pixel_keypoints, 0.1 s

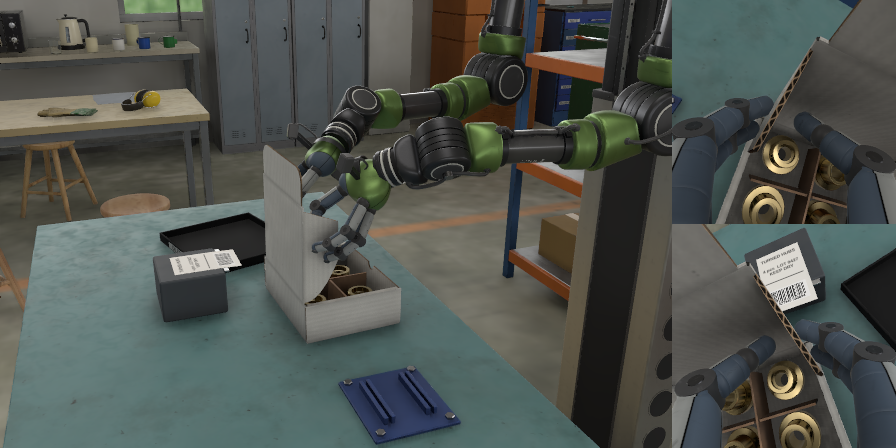R -97 -30 1205, -66 75 0, -16 -15 97, 22, tips 0 -16 146, 12 17 147, -12 29 147. L -28 27 1051, -65 76 -3, -58 -47 67, 22, tips 0 17 145, 12 -17 147, -12 -27 147. Base. Camera 562, -1 -93 -36

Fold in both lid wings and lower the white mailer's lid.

R494404504448479505445473499t500506500i500499499m500498500 L535443507478520502489534503t500495500i500500499m500502500 B500500500
